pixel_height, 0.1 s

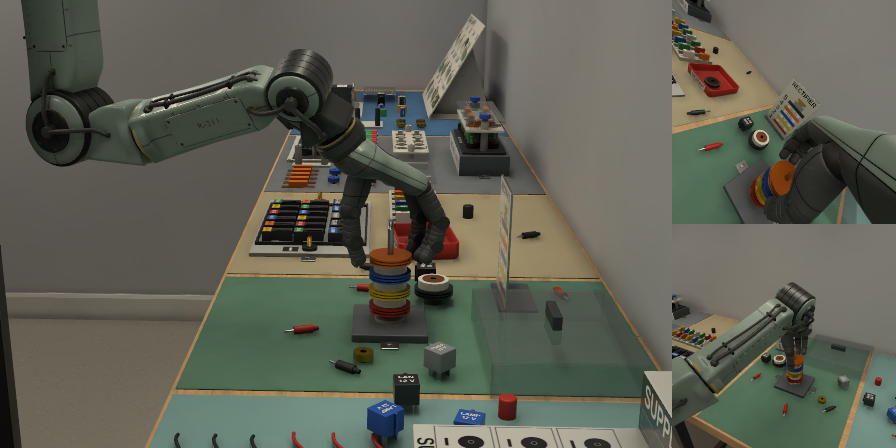R 68 407 1235, 1 100 -1, 94 -1 33, 62, tips 20 15 148, 27 96 150, 5 97 150, -16 97 146. Camera 515, 0 29 96, 100 0 0

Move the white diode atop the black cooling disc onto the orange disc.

R387241119500500500501t500500500i500500500m500500500r500500500
